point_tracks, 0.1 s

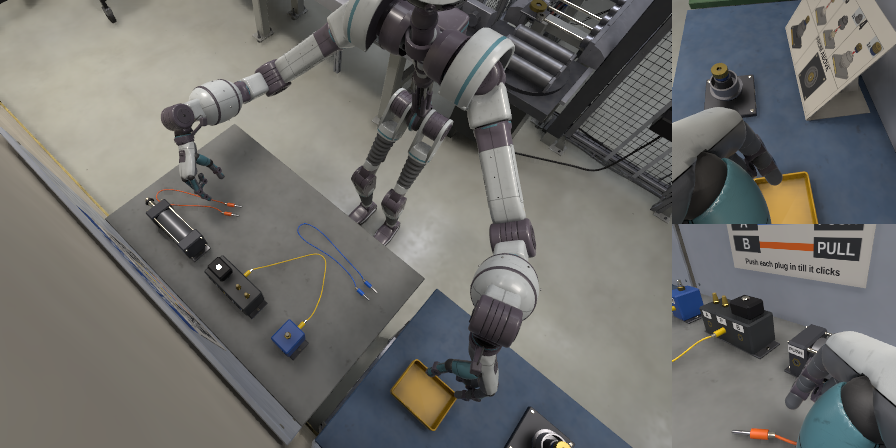R -434 -135 1337, 49 54 68, -32 84 -43, 50, tips 22 10 153, 22 105 154, 8 55 92. L 267 381 904, -57 46 68, -74 -64 -19, 50, tips 21 -10 153, 21 -106 155, 9 -55 93. Base. Camera 2110, 5 -44 -90
0: (186.5, 163.1, 1.255)
1: (216.9, 177.2, 1.352)
2: (207.8, 192.9, 1.322)
3: (0.022, 0.010, 0.153)
4: (0.022, 0.105, 0.154)
5: (0.008, 0.055, 0.092)
10: (488.9, 372.4, 0.823)
11: (436.4, 374.0, 0.898)
12: (456.4, 390.3, 0.911)
13: (0.021, -0.010, 0.153)
14: (0.021, -0.106, 0.155)
15: (0.009, -0.055, 0.093)
base: (0.000, 0.000, 0.000)

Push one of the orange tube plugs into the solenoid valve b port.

0: (189.1, 168.1, 1.281)
1: (217.3, 180.9, 1.384)
2: (209.4, 196.6, 1.353)
4: (0.021, 0.106, 0.154)
5: (0.008, 0.055, 0.093)
10: (492.5, 373.6, 0.818)
11: (439.4, 375.3, 0.893)
12: (459.7, 391.8, 0.905)
13: (0.022, -0.011, 0.153)
